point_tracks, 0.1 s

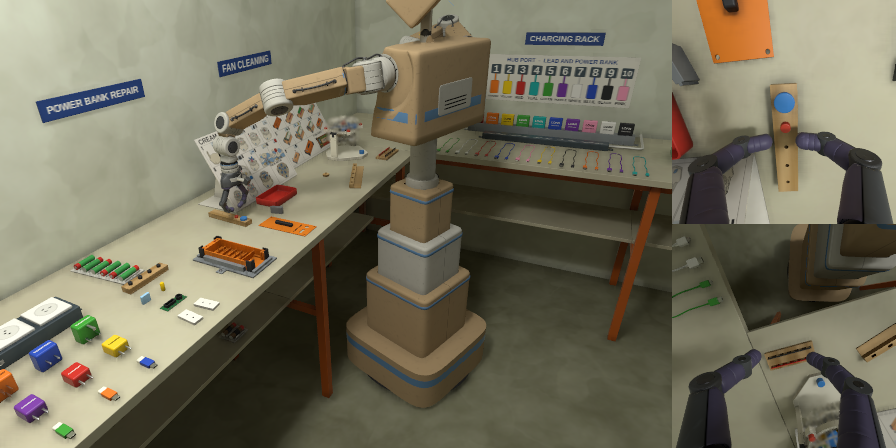R 323 -487 2109, 4 89 46, -74 34 -59, 52, tips 0 -35 146, 0 34 147. L -354 -50 1643, 4 89 45, -52 40 -75, 23, tips 0 20 130, 0 -20 131. Base. Camera 1587, -4 -89 -46
0: (406.8, 89.0, 2.054)
1: (411.2, 114.3, 2.130)
2: (400.9, 117.5, 2.088)
3: (0.000, -0.035, 0.146)
4: (0.000, 0.034, 0.147)
10: (230.3, 177.1, 1.589)
11: (230.9, 211.2, 1.627)
12: (239.3, 206.5, 1.659)
13: (0.000, 0.020, 0.130)
14: (0.000, -0.020, 0.131)
base: (0.000, 0.000, 0.000)

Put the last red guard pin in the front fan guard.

0: (406.8, 89.0, 2.054)
1: (411.2, 114.4, 2.130)
2: (400.9, 117.6, 2.087)
3: (0.000, -0.034, 0.146)
10: (231.2, 183.2, 1.598)
11: (231.7, 216.9, 1.637)
12: (240.0, 212.2, 1.669)
13: (0.000, 0.021, 0.131)
